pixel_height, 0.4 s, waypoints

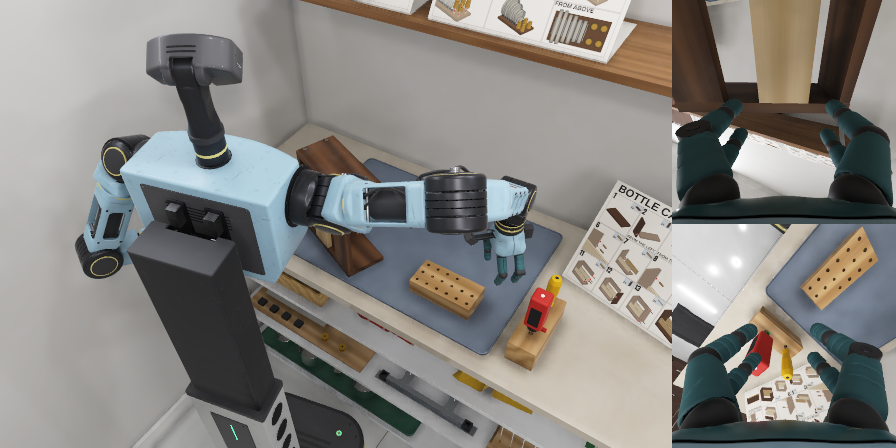R 289 1005 845, 1 100 4, -13 -4 99, 54, tips 19 -35 131, 19 35 131, -19 36 131, -19 -35 131. L -183 998 1179, 86 0 50, -50 0 86, 86, tips 19 51 131, 19 -51 131, -19 -51 131, -19 51 131. Base. Camera 1291, -6 71 71, 100 8 0

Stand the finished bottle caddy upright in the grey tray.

R495295179500500500499t500500500i500500500m500500500r500500500 L301206186i500500500m500500500r500500500 B500500500
